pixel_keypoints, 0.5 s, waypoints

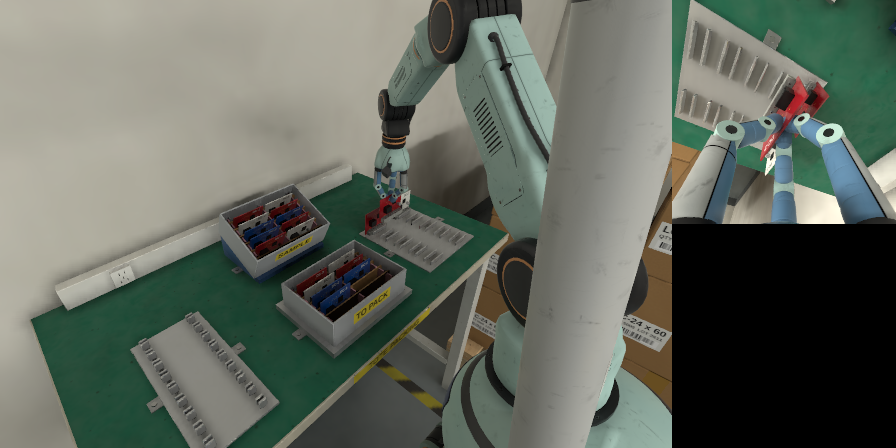R 148 -76 1012, 2 83 55, -69 -39 61, 0, tips 0 -9 146, 4 3 146, -6 3 146. Base. Camera 627, -1 -84 -54

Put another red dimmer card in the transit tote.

R549403396553475392538464413t500524484i471483473m529483474 B500500500
